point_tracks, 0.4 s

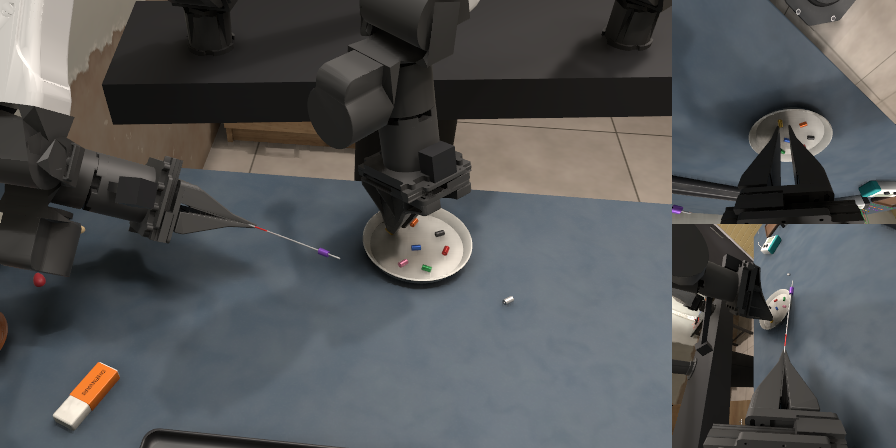R -92 -1 650, 85 23 48, -28 96 3, 0. L 66 -4 724, 17 84 51, 81 -41 41, 12. Camera 525, 1 -72 -70
0: (121.9, 191.5, 0.593)
1: (245.5, 212.3, 0.650)
2: (240.1, 231.6, 0.651)
10: (379.7, 119.8, 0.663)
11: (405.6, 213.9, 0.731)
12: (383.2, 225.8, 0.718)

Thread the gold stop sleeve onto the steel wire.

0: (121.9, 191.5, 0.593)
1: (245.6, 212.3, 0.650)
2: (240.2, 231.6, 0.650)
10: (378.8, 123.2, 0.666)
11: (404.3, 216.5, 0.734)
12: (382.0, 228.4, 0.720)
